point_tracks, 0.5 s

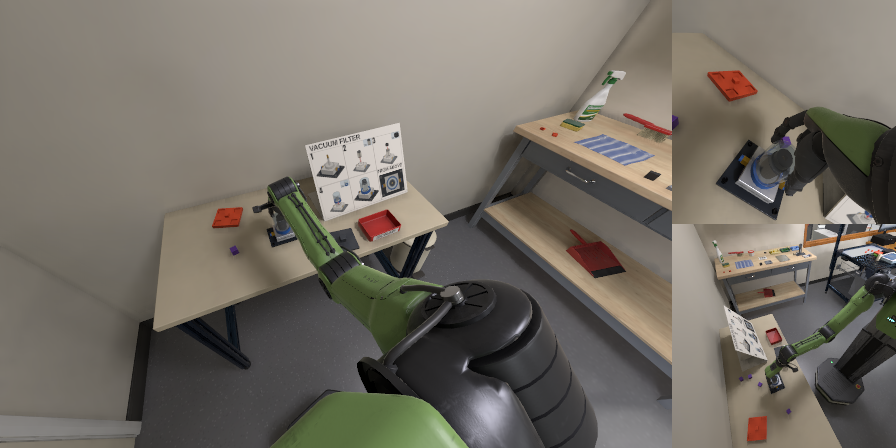R -202 -24 831, 0 67 74, -42 -68 60, 26, tips -9 18 124, 37 73 125, 6 44 70, -10 41 62. Head -38 48. Camera 1544, 0 -67 -74
0: (272.6, 190.8, 0.741)
1: (281.0, 220.7, 0.817)
2: (277.5, 212.4, 0.844)
3: (-0.009, 0.018, 0.124)
4: (0.037, 0.073, 0.125)
5: (0.006, 0.044, 0.070)
6: (-0.010, 0.041, 0.062)
head: (-0.664, 0.838)

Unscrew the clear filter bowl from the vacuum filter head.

0: (272.5, 190.9, 0.742)
1: (281.4, 221.8, 0.814)
2: (277.0, 211.4, 0.848)
3: (0.017, 0.012, 0.124)
4: (0.013, 0.079, 0.126)
5: (0.006, 0.044, 0.069)
6: (-0.010, 0.041, 0.063)
head: (-0.661, 0.838)
